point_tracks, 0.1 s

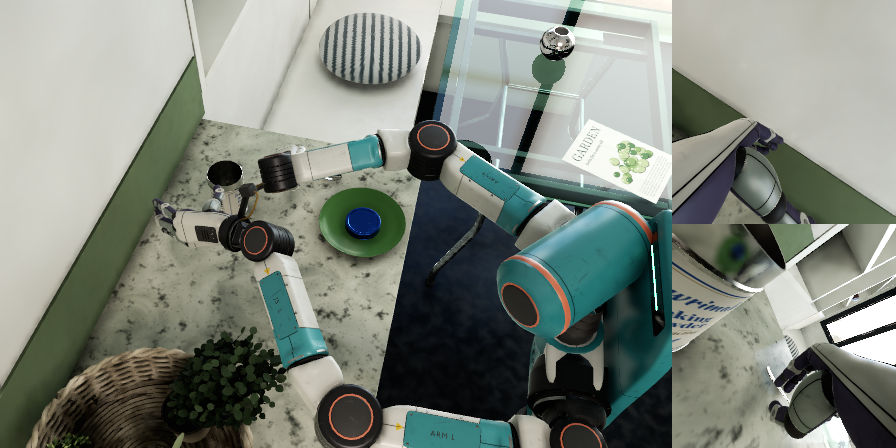R -97 -105 1547, 29 43 86, -20 -85 49, 19, tips 16 31 121, 24 65 123, 6 66 122, -9 31 78, -18 32 70. L -279 -49 1236, -33 -50 80, 94 -26 22, 93, tips 15 10 122, 22 -103 119, 5 -104 123, -12 -106 120, -28 -101 98. Camera 1210, 3 -61 -80
0: (275.2, 151.5, 1.444)
1: (295.3, 185.1, 1.537)
2: (292.5, 171.4, 1.556)
3: (0.016, 0.031, 0.121)
4: (0.024, 0.065, 0.123)
5: (0.006, 0.066, 0.122)
6: (-0.009, 0.031, 0.078)
7: (-0.018, 0.032, 0.070)
10: (196.6, 229.8, 1.140)
11: (215.8, 189.7, 1.249)
12: (156.1, 204.7, 1.224)
13: (0.015, 0.010, 0.122)
14: (0.022, -0.103, 0.119)
15: (0.005, -0.104, 0.123)
16: (-0.012, -0.106, 0.120)
17: (-0.028, -0.101, 0.098)

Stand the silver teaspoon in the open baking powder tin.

0: (282.9, 145.5, 1.453)
1: (302.0, 177.4, 1.548)
2: (300.8, 168.9, 1.560)
3: (0.016, 0.037, 0.119)
4: (0.023, 0.061, 0.122)
5: (0.006, 0.063, 0.121)
6: (-0.009, 0.031, 0.076)
7: (-0.017, 0.032, 0.069)
10: (196.6, 229.8, 1.141)
11: (215.9, 189.6, 1.249)
12: (156.2, 204.6, 1.224)
15: (0.005, -0.105, 0.123)
16: (-0.012, -0.105, 0.120)
17: (-0.028, -0.102, 0.098)
